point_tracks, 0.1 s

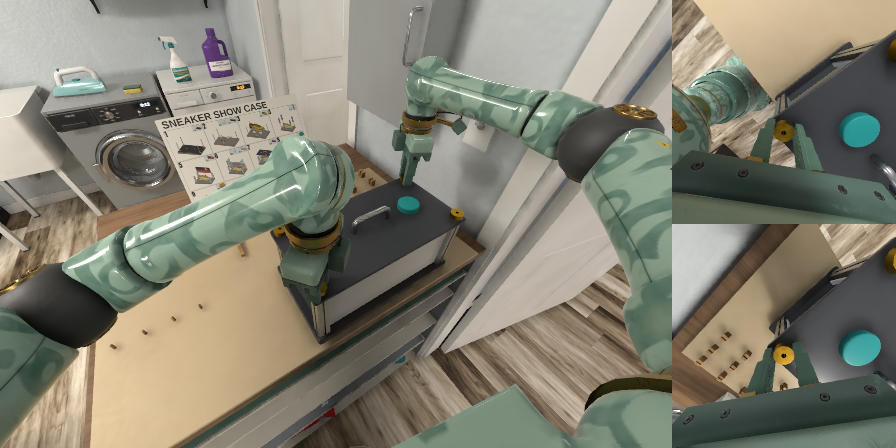R 172 -118 635, 0 71 70, 6 70 -71, 26. L -29 100 414, -1 71 71, 31 -67 67, 26. Base. Head -20 45. Camera 1417, 0 -71 -70
0: (415.5, 128.0, 0.551)
1: (402.5, 170.0, 0.651)
2: (407.2, 180.6, 0.619)
10: (313.3, 235.0, 0.329)
11: (322.1, 273.9, 0.429)
12: (311.9, 297.7, 0.398)
base: (0.000, 0.000, 0.000)
head: (-0.351, 0.779)

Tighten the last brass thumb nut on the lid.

0: (415.5, 128.1, 0.550)
1: (401.2, 168.7, 0.656)
2: (408.7, 182.4, 0.614)
10: (313.3, 235.4, 0.329)
11: (322.6, 270.7, 0.434)
12: (311.2, 302.3, 0.393)
head: (-0.349, 0.779)
